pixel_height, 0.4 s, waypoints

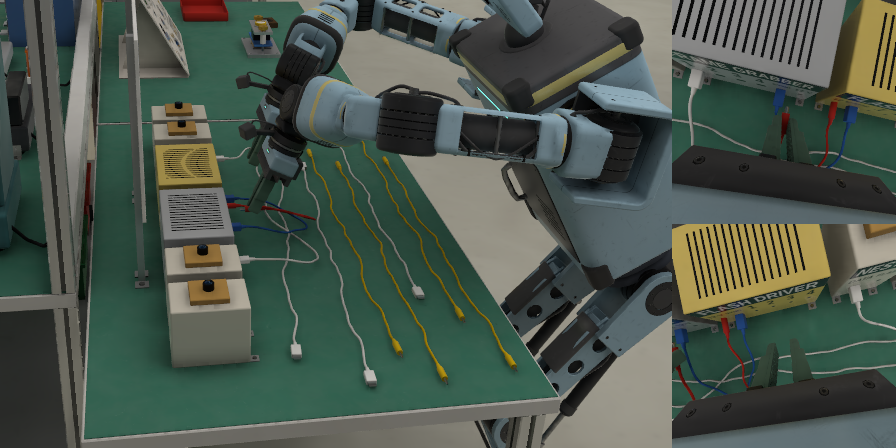R -130 771 1817, -40 91 -8, -19 0 98, 18. L -115 789 1634, -42 90 -10, -21 1 98, 9. Base. Camera 868, 2 45 89, 100 -5 0

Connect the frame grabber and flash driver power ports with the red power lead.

R258152098501500500500 L243213051500499500491 B500500500
